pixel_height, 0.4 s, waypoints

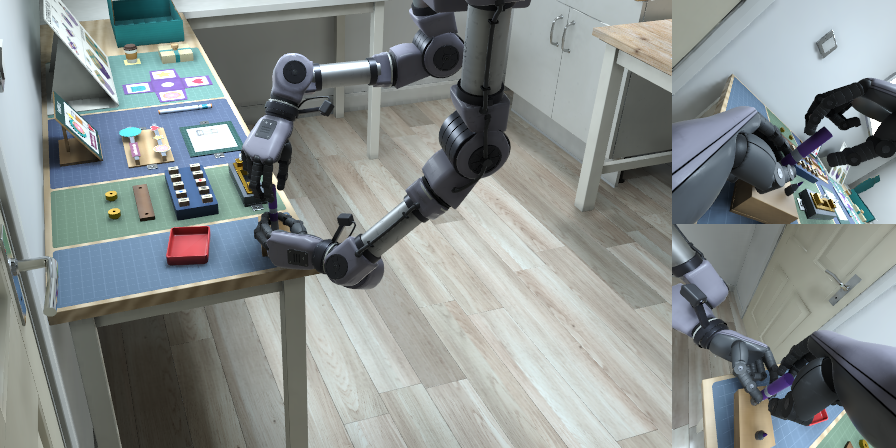R -116 718 1271, 0 100 0, -48 0 -88, 33, tips 15 23 125, 23 70 125, 5 71 126, -11 40 66, -27 38 59. L -116 778 1263, -34 0 94, 94 0 34, 9, tips 15 -35 124, 22 -59 125, 5 -59 125, -11 -40 63, -27 -38 56. Base. Camera 854, 0 53 85, 100 -1 0

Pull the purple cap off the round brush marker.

R273189136500500500494t500504500i499497500m500496500r500500499l500500499 L273217076500500500491t505466484i498519492m500515492r500499496l500500497
